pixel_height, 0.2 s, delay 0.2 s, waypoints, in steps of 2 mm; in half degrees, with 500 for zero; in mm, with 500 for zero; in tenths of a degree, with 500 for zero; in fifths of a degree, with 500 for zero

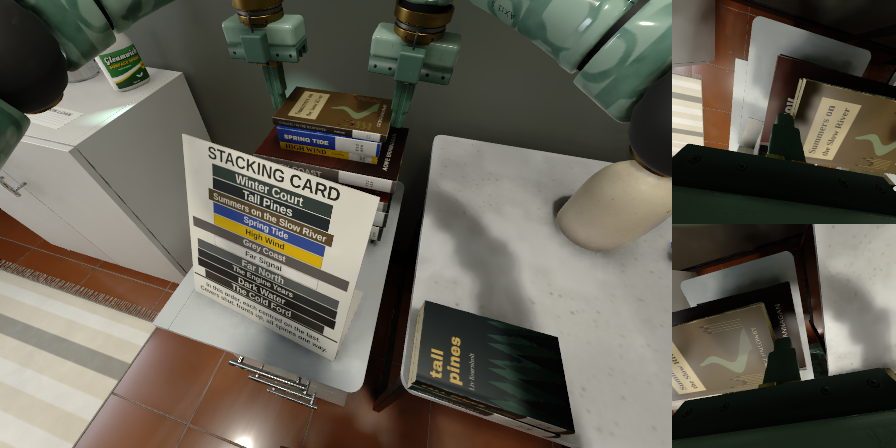R 101 246 416, -4 100 3, 96 4 -29, 0. L -100 246 473, 5 100 -1, 96 -5 -27, 0. Base. Head 9 52. Camera 1186, 0 78 62, 100 0 0

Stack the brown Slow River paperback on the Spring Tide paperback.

R399117470500500501500 L276099470500500499500 B500500500 E497500
